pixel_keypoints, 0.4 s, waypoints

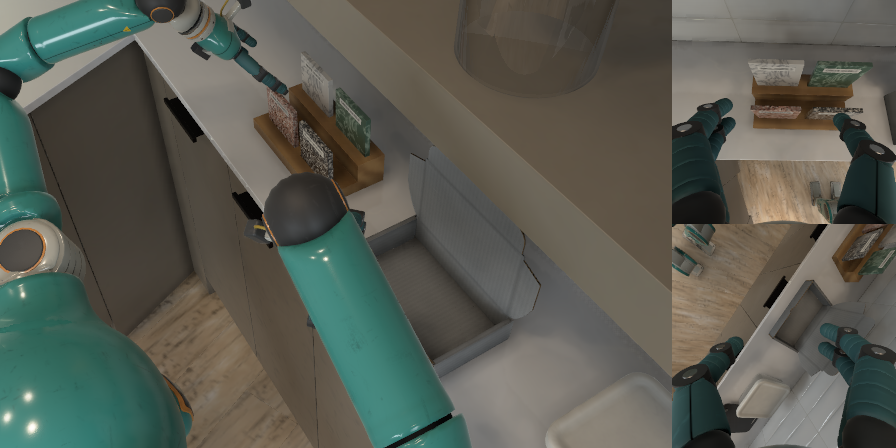R 2 58 882, 12 29 95, 24 -94 25, 85, tips 0 -55 146, 12 47 147, -12 47 147. L -125 -267 1301, 55 26 79, 50 66 -56, 112, tips 0 65 146, 12 -64 147, -12 -64 147. Base. Camera 1002, 0 -66 -75

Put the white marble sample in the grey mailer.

R548630500538638526586574481t500514500i500482500m500482500 L403210527463290528432227523t500496501i500503501m500503501
